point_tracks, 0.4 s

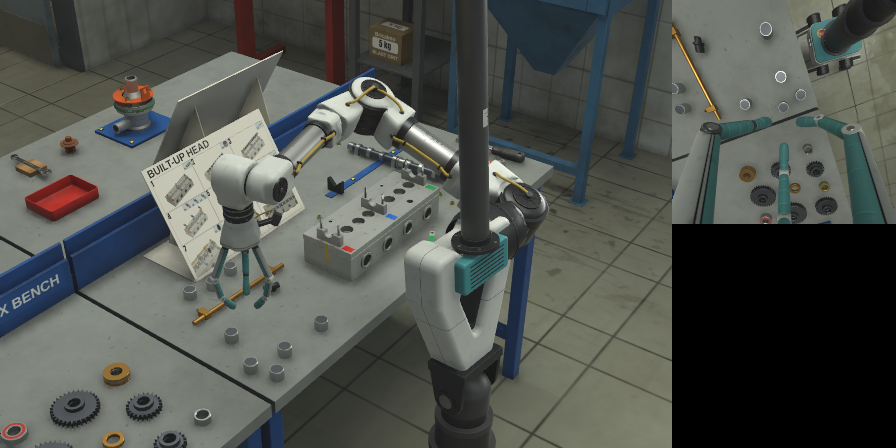R -186 155 1955, 1 84 54, 2 54 -84, 43, tips 0 -28 200, 24 14 199, -24 14 199. Base. Camera 1388, -2 -84 -54
0: (240.6, 250.3, 1.890)
1: (245.5, 289.1, 1.982)
2: (243.5, 307.8, 1.929)
3: (0.000, -0.028, 0.200)
4: (0.024, 0.014, 0.199)
5: (-0.024, 0.014, 0.199)
base: (0.000, 0.000, 0.000)

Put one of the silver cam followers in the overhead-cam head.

0: (241.6, 263.7, 1.908)
1: (248.0, 301.7, 2.000)
2: (242.8, 320.5, 1.947)
3: (0.000, -0.028, 0.199)
4: (0.024, 0.014, 0.200)
5: (-0.024, 0.014, 0.200)
